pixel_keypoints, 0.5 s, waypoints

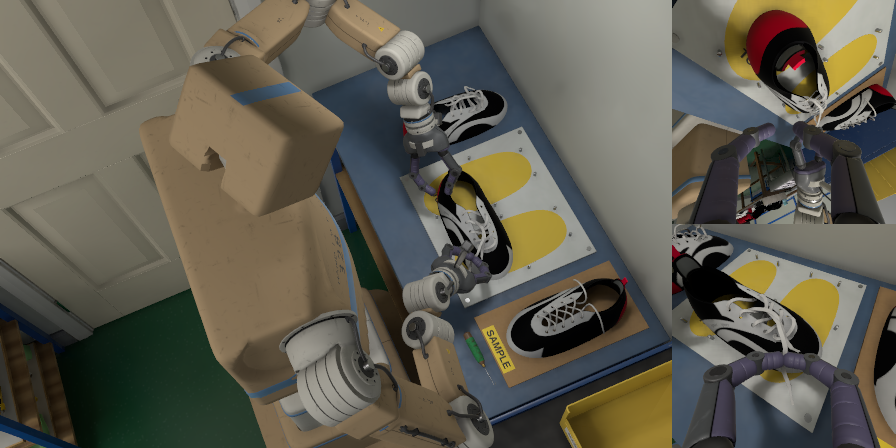R 287 69 1693, 52 -27 81, 77 57 -30, 0, tips 0 -7 131, 0 6 132. L 214 -73 1700, 31 80 51, 87 -2 -49, 20, tips 0 18 146, 0 -18 146. Base. Camera 1660, -12 -41 -90

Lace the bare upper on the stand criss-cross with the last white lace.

R647562476655518478664527480t500507496i500489493 L587373500613446499592447501t500501500i500500500 B500500500
